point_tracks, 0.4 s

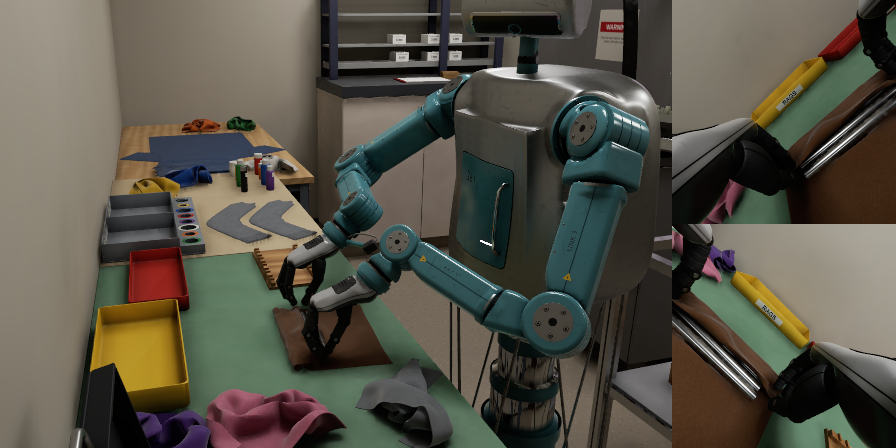R -75 153 1348, -16 95 26, -95 -8 -31, 10, tips 16 34 124, 21 59 125, 4 60 125. L -21 214 1160, -17 95 26, 95 8 31, 3, tips 15 -38 124, 21 -55 126, 4 -56 125. Base. Camera 589, 0 -95 -31
0: (307.3, 242.3, 1.317)
1: (305.3, 298.1, 1.353)
2: (291.2, 297.4, 1.344)
3: (0.016, 0.034, 0.124)
4: (0.021, 0.059, 0.125)
5: (0.004, 0.060, 0.125)
10: (334.4, 281.1, 1.129)
11: (329.3, 344.7, 1.163)
12: (317.0, 344.4, 1.156)
13: (0.015, -0.038, 0.124)
14: (0.021, -0.055, 0.126)
15: (0.004, -0.056, 0.125)
base: (0.000, 0.000, 0.000)

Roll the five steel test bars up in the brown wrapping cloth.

0: (308.5, 240.6, 1.317)
1: (309.3, 296.6, 1.355)
2: (289.7, 295.7, 1.342)
3: (0.015, 0.028, 0.124)
4: (0.021, 0.066, 0.125)
5: (0.004, 0.066, 0.125)
10: (335.9, 279.2, 1.128)
11: (335.2, 343.0, 1.165)
12: (314.0, 342.4, 1.153)
13: (0.015, -0.029, 0.124)
14: (0.021, -0.065, 0.125)
15: (0.004, -0.065, 0.125)
